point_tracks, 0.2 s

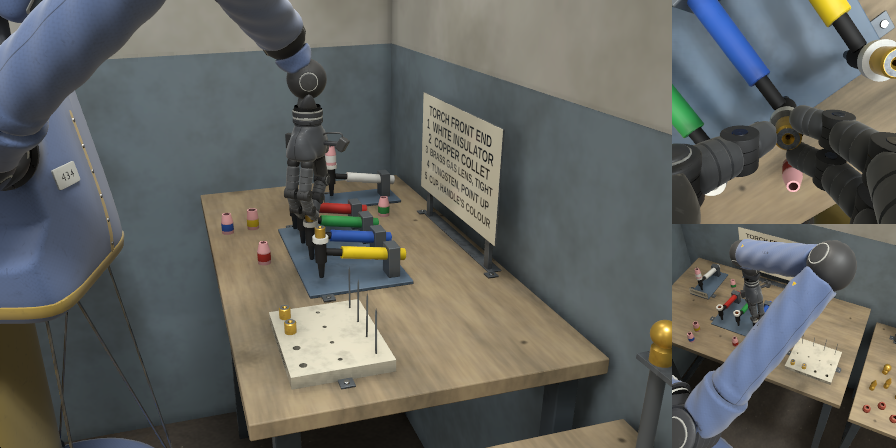R -53 -34 1357, 2 93 37, -44 34 -83, 7, tips 0 -16 176, 15 13 178, -15 13 178. Base. Camera 611, -2 -93 -37
0: (307.8, 150.4, 1.312)
1: (312.6, 204.6, 1.368)
2: (306.5, 208.7, 1.346)
3: (0.000, -0.016, 0.176)
4: (0.015, 0.013, 0.178)
5: (-0.015, 0.013, 0.178)
base: (0.000, 0.000, 0.000)

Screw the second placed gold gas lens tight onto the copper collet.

0: (307.4, 150.7, 1.311)
1: (313.4, 205.8, 1.362)
2: (305.7, 208.1, 1.350)
3: (0.000, -0.003, 0.171)
4: (0.015, 0.004, 0.174)
5: (-0.015, 0.002, 0.174)
